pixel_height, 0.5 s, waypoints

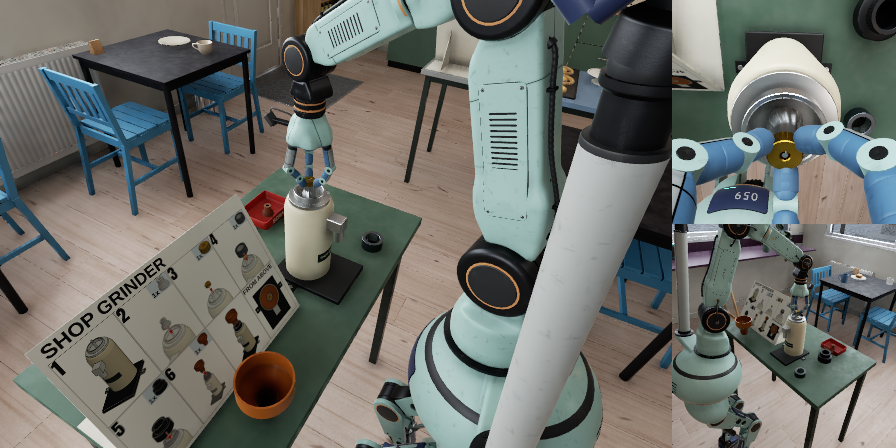R -29 470 705, 1 100 0, 83 -1 56, 17, tips 0 -16 145, 15 7 145, -13 9 146. Base. Camera 742, 4 64 77, 100 -6 0

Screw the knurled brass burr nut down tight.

R309177273500554501485t500521488i472491482m523480481 B500500500
